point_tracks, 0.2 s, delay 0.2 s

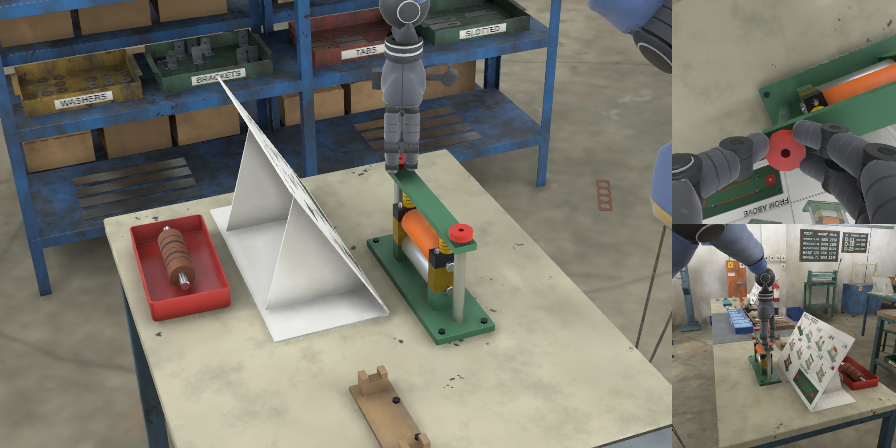R 110 -113 1750, 2 84 54, -9 54 -84, 22, tips 0 -24 176, 15 17 177, -15 24 178. Base. Camera 1034, -3 -84 -54
0: (402.3, 88.3, 1.686)
1: (402.0, 148.4, 1.768)
2: (401.1, 160.6, 1.733)
3: (0.000, -0.024, 0.176)
4: (0.015, 0.017, 0.177)
5: (-0.015, 0.024, 0.178)
base: (0.000, 0.000, 0.000)

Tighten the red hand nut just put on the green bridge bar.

0: (400.5, 88.9, 1.685)
1: (402.6, 151.6, 1.759)
2: (397.4, 158.4, 1.740)
3: (0.000, 0.006, 0.162)
4: (0.015, 0.000, 0.169)
5: (-0.015, -0.001, 0.168)
